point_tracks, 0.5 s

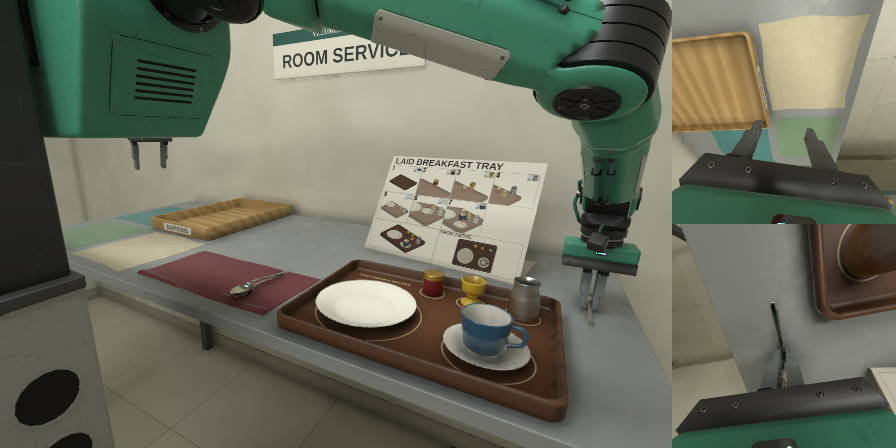R 493 151 681, 1 97 26, -86 -13 50, 7. L -551 -177 1037, -18 89 42, -71 17 -68, 62. Base. Camera 335, 0 -97 -25
0: (599.8, 241.9, 0.651)
1: (596.8, 302.3, 0.674)
2: (579.8, 299.0, 0.688)
10: (147.8, 122.4, 0.987)
11: (134.0, 164.1, 1.009)
12: (163.9, 162.6, 1.065)
base: (0.000, 0.000, 0.000)

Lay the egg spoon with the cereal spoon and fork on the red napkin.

0: (601.3, 232.3, 0.645)
1: (597.3, 293.3, 0.670)
2: (582.0, 290.5, 0.682)
10: (147.7, 122.4, 0.987)
11: (134.0, 164.1, 1.009)
12: (163.9, 162.6, 1.065)
